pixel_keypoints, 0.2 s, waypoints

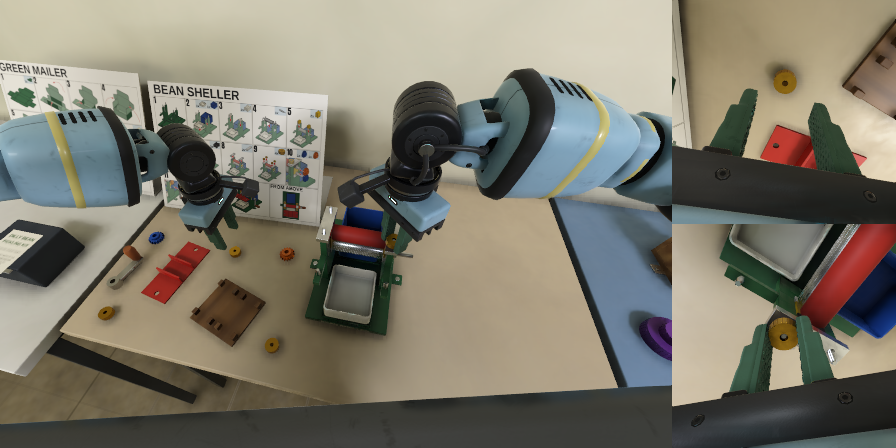R 97 26 463, 0 64 77, -54 -65 54, 22. L -233 21 594, 0 63 77, -21 76 -62, 46. Base. Head -3 50. Camera 1348, 0 -64 -77

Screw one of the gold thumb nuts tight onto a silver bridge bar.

R570442500557530510555515489 L370453499 B500500500
